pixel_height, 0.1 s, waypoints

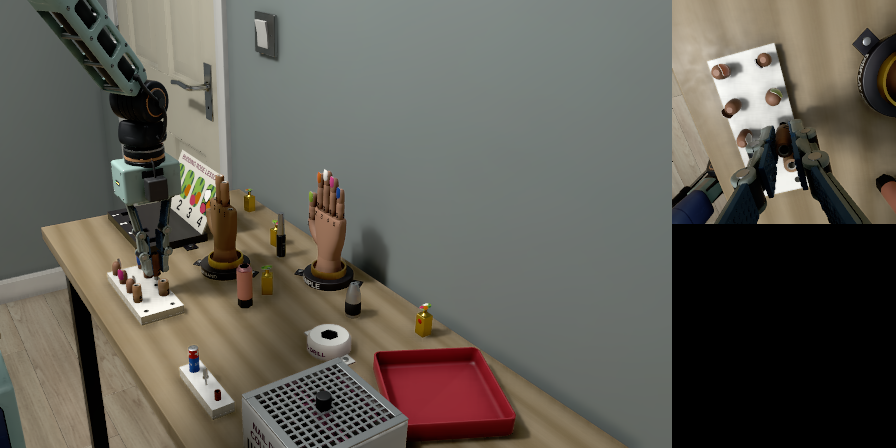R -296 513 992, 0 100 0, 81 -1 58, 15. Base. Camera 575, 1 40 92, 100 -3 0

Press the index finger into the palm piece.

R153236103500500500485 B500500500
